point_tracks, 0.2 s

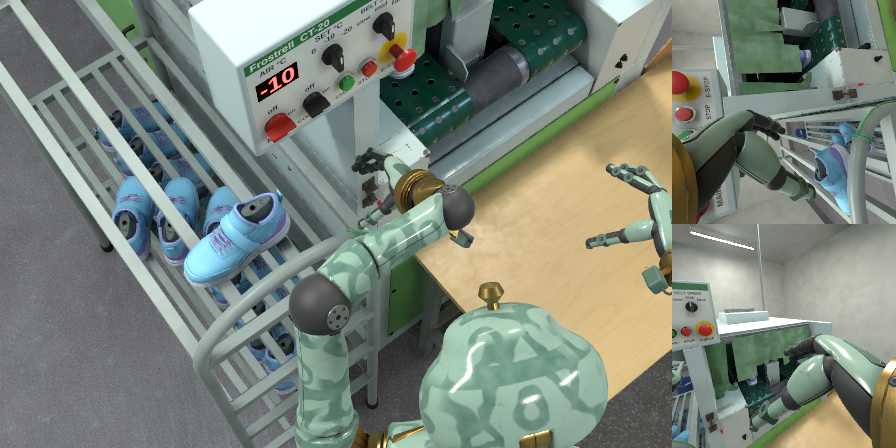R 340 -22 1087, -67 -12 73, 33 -93 14, 81, tips 13 -10 103, 18 89 104, 3 90 105. L 40 -41 1231, -65 35 68, 1 89 -45, 76, tips 13 5 104, 17 -84 105, 3 -84 105. Camera 1623, -4 -45 -89
0: (696.2, 216.5, 0.999)
1: (592.2, 242.7, 1.079)
2: (614.7, 168.8, 1.094)
3: (0.013, -0.010, 0.103)
4: (0.018, 0.089, 0.104)
5: (0.003, 0.090, 0.105)
10: (422.3, 160.8, 1.149)
11: (363.3, 224.0, 1.209)
12: (361.9, 165.3, 1.253)
13: (0.013, 0.005, 0.104)
14: (0.017, -0.084, 0.105)
15: (0.003, -0.084, 0.105)

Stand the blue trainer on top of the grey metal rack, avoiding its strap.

0: (696.0, 216.5, 0.999)
1: (592.1, 242.6, 1.080)
2: (614.6, 168.7, 1.094)
10: (435.5, 164.2, 1.140)
11: (373.4, 224.4, 1.203)
12: (375.7, 165.1, 1.245)
15: (0.004, -0.084, 0.105)
